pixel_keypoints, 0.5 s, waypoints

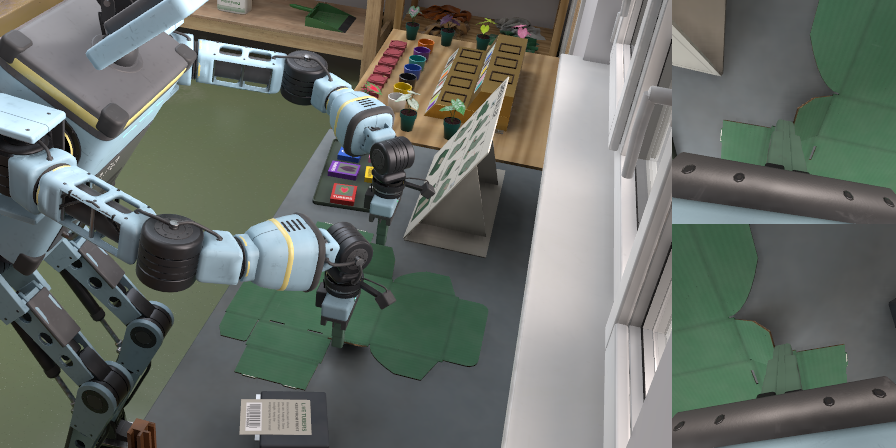R 4 214 1575, -7 83 55, -27 52 -81, 0. L 99 32 1860, -8 83 56, -27 52 -81, 0. Base. Camera 1108, 8 -83 -55

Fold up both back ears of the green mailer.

R502625506499695506497705506 L549468518542539517544531517 B500500500
